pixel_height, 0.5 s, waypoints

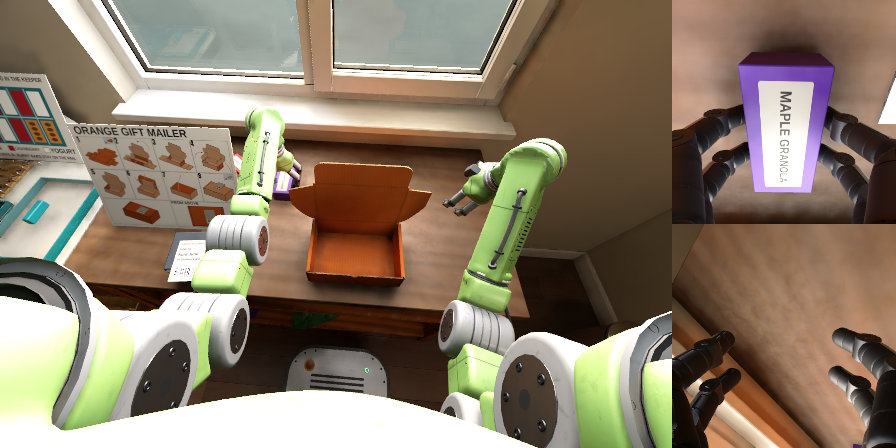R 340 548 428, 3 88 47, -61 39 -69, 80, tips 18 -48 146, 18 48 147, -18 48 146, -18 -48 147. L -172 666 570, 1 99 14, -100 0 8, 52, tips 19 34 146, 18 -34 146, -18 -34 146, -18 34 146. Base. Head 4 59. Camera 700, 0 86 51, 100 0 0

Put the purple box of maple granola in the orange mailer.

R462191152500500500501t500500500i500500500m500500500r500500500 L277180094500500500485t500487497i500519495m500520496r500480496 B500500500 E500499
